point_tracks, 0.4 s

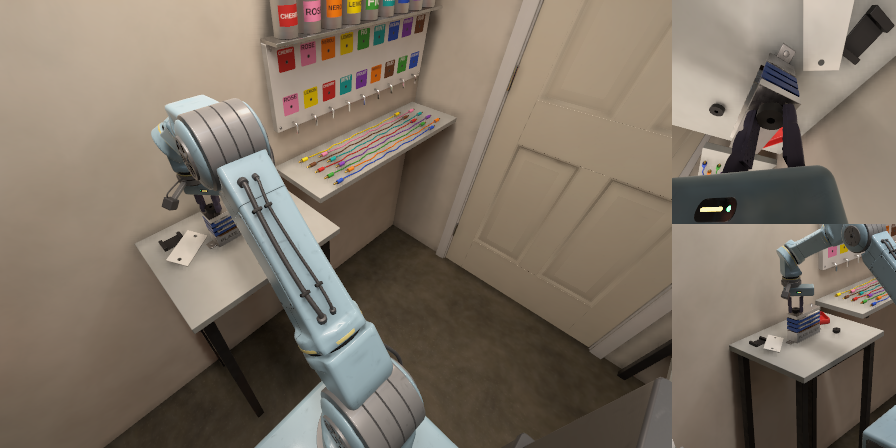R -336 -44 789, 0 72 69, -100 -4 4, 27. Base. Camera 636, 0 -72 -69
0: (189.1, 166.2, 0.706)
1: (213.4, 206.1, 0.788)
2: (195.7, 205.4, 0.790)
base: (0.000, 0.000, 0.000)

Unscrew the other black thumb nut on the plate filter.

0: (188.8, 169.2, 0.697)
1: (207.9, 206.9, 0.786)
2: (200.9, 210.8, 0.775)
